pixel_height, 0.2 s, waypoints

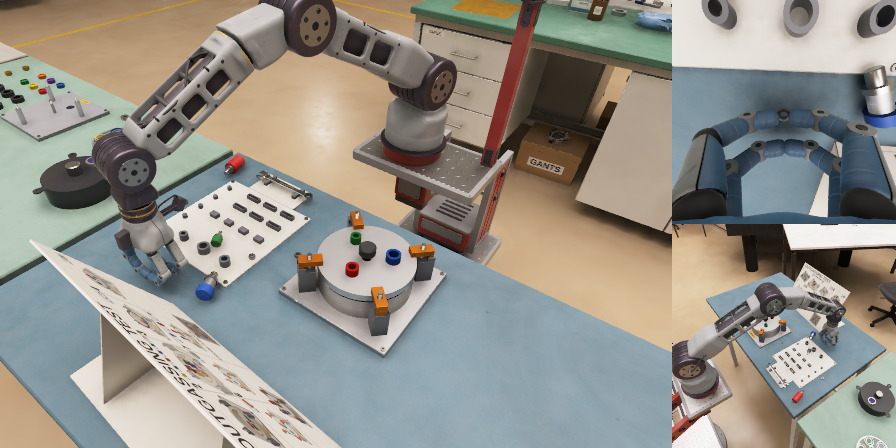R -324 648 612, -1 100 0, 84 0 -54, 8, tips 18 -12 130, 18 12 130, -18 6 130, -18 -6 130. Base. Camera 665, 2 64 77, 100 -2 0

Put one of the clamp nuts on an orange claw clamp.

R180268041500483500492t500503498i500493497m500495497r500505497 B500500500
